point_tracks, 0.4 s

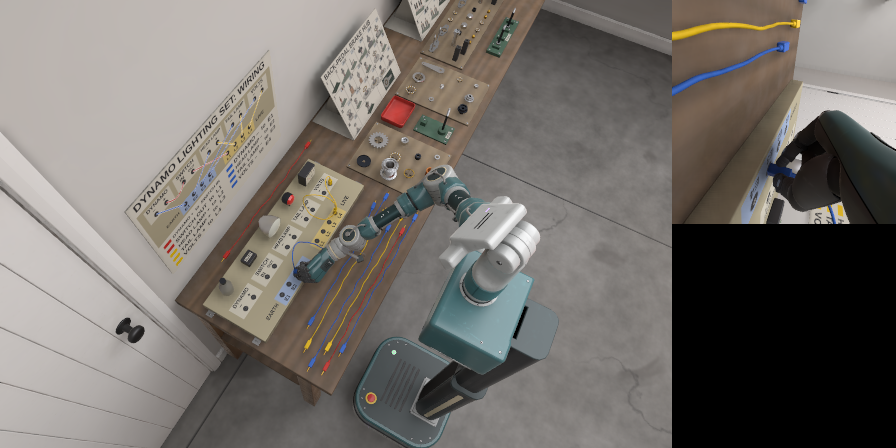R -124 157 1566, -82 8 56, -24 85 -47, 0, tips 12 39 123, 16 60 126, 7 45 63, -10 43 56, -22 42 51. Base. Camera 1482, 2 -46 -89
0: (327.0, 269.7, 1.499)
1: (298.2, 268.0, 1.571)
2: (296.6, 273.4, 1.561)
3: (0.012, 0.039, 0.123)
4: (0.016, 0.060, 0.126)
5: (0.007, 0.045, 0.063)
6: (-0.010, 0.043, 0.056)
7: (-0.022, 0.042, 0.051)
base: (0.000, 0.000, 0.000)

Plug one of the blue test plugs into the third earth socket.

0: (326.8, 269.7, 1.500)
1: (298.4, 267.8, 1.573)
2: (296.7, 273.2, 1.564)
3: (0.014, 0.046, 0.120)
4: (0.017, 0.050, 0.122)
6: (-0.011, 0.043, 0.056)
7: (-0.021, 0.042, 0.051)
